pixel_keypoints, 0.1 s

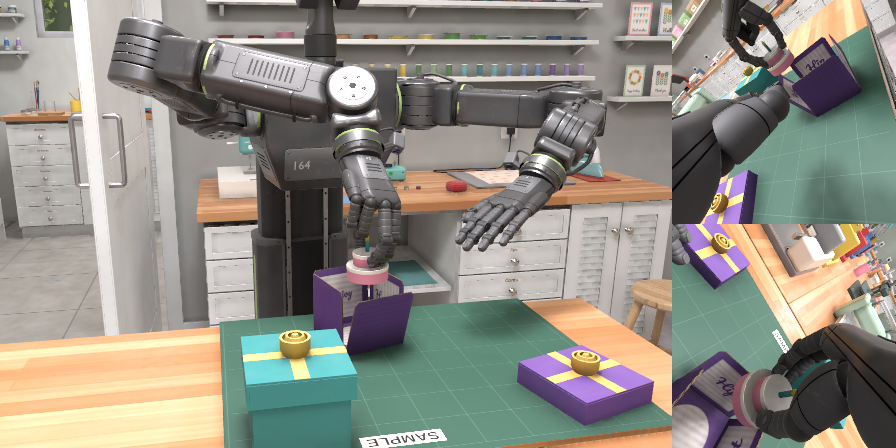R 42 34 771, -17 96 21, 42 26 -87, 31, tips 14 16 104, 20 59 105, 6 60 106, -8 35 50, -18 34 45. L 227 42 874, -15 98 15, 74 1 68, 36, tips 46 -76 57, 22 -121 81, 3 -129 86, -15 -122 82, -32 -103 72. Base. Camera 1271, 0 -97 -25

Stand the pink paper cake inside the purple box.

R542399549518527541530541559t500507499i500498500m500495499r500500500l500500500 L676418500671543502647544498t499500500i500500500m500500500r500501501l500500500 B500500500
